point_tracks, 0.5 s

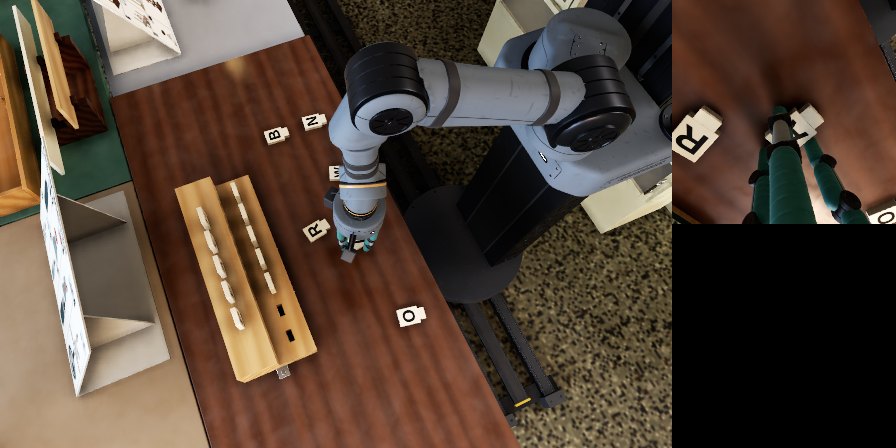R 44 37 1059, 0 37 93, 87 -45 18, 42. Base. Camera 1013, 1 -37 -93
0: (356.9, 219.5, 0.948)
1: (342.5, 245.6, 1.054)
2: (366.3, 233.0, 1.065)
base: (0.000, 0.000, 0.000)

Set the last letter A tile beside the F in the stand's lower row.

0: (364.8, 217.1, 0.921)
1: (338.0, 245.2, 1.016)
2: (359.6, 235.9, 1.038)
